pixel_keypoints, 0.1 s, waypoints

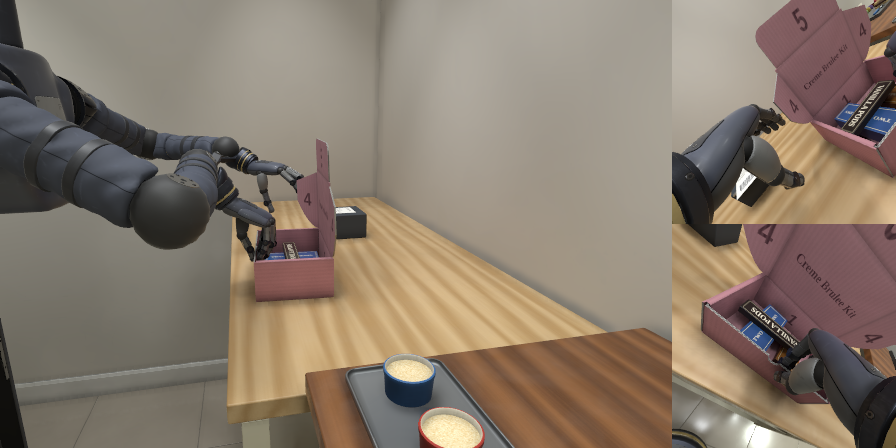R -169 67 918, 1 97 26, 96 -8 26, 0, tips 16 38 124, 21 50 125, 6 49 125, -13 47 120, -27 48 108. L -133 -61 1130, 42 90 10, -86 36 36, 84, tips 15 3 124, 21 -97 125, 4 -97 126, -13 -97 121, -27 -97 106. Base. Camera 357, 0 -97 -25

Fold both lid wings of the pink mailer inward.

R418468503415550501427548502t501521491i499486493m499496498r501496498 L428402505433473503462453507t500494500i500505500m500504500r500505500l500504502 B500500500
